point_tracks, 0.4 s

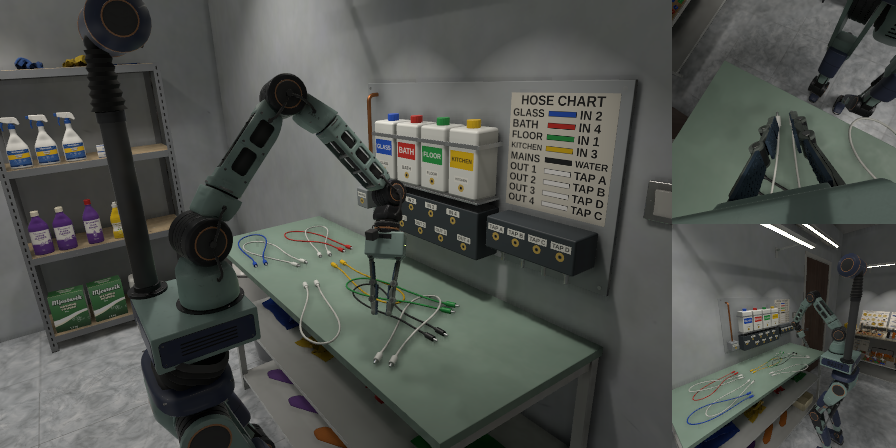R 112 201 1130, -7 99 -13, -96 -4 27, 22. Base. Camera 700, -6 -95 -32
0: (384.0, 256.4, 1.146)
1: (389.7, 306.2, 1.124)
2: (372.5, 304.8, 1.136)
base: (0.000, 0.000, 0.000)

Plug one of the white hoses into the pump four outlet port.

0: (401.2, 278.6, 1.146)
1: (401.6, 329.1, 1.120)
2: (385.2, 325.6, 1.140)
